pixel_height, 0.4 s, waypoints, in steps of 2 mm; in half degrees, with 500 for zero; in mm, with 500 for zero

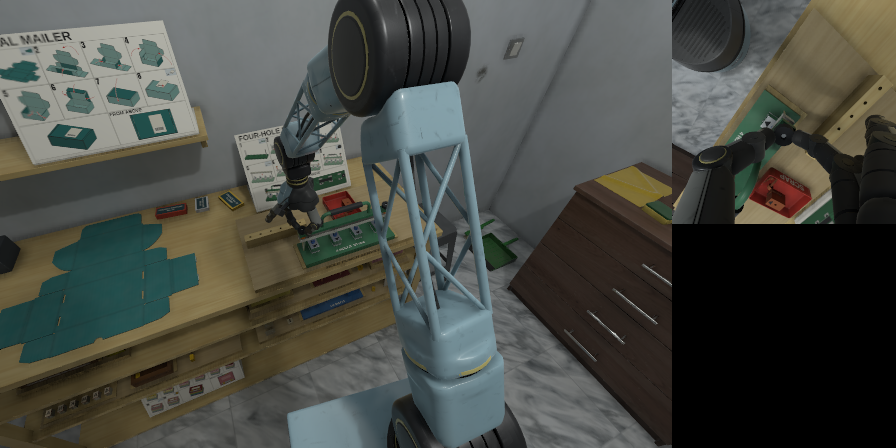R -107 684 660, -1 100 0, -85 -1 53, 21, tips 0 -24 175, 30 110 169, 0 20 177, -30 109 169. Camera 1635, 0 71 70, 100 0 0

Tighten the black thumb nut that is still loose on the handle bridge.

R301226476500520500485t500530486i500496502m500454473r500496502
